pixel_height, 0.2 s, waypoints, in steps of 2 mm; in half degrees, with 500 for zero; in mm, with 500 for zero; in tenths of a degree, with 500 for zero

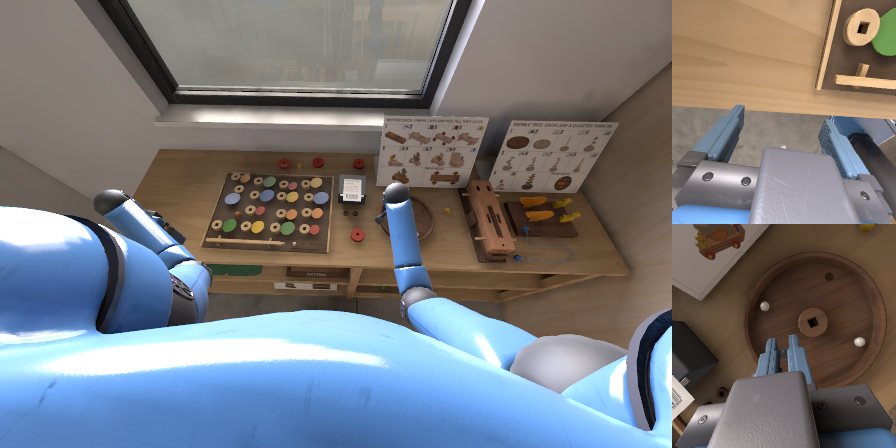R 246 751 483, 28 89 37, 80 0 -61, 14. L -605 732 340, 0 100 0, 99 0 -15, 94. Base. Camera 1650, 0 88 48, 100 0 0

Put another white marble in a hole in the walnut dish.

R412204448508515492486 L167237459
